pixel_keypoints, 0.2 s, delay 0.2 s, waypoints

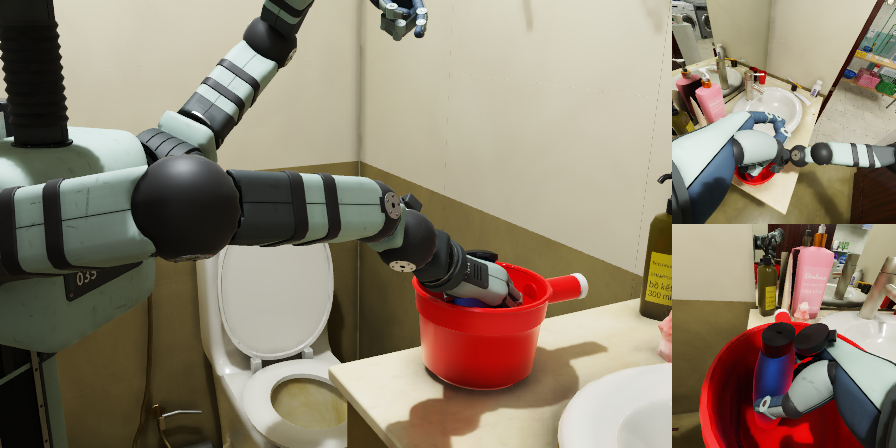R 190 103 918, 8 52 85, 99 4 -11, 57, tips 13 5 105, 18 74 105, 3 75 105, -11 68 102. L 54 -241 841, -43 75 -50, -90 -33 28, 0, tips 28 -66 79, 25 -92 102, 4 -34 54, -8 -31 49. Camera 451, 0 -96 -29

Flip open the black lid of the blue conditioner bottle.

R649548499609608500669614499t501498500i500502500m500502500r500503500 L579135500535206500549212500t500500500i500500500m500500501r500500501
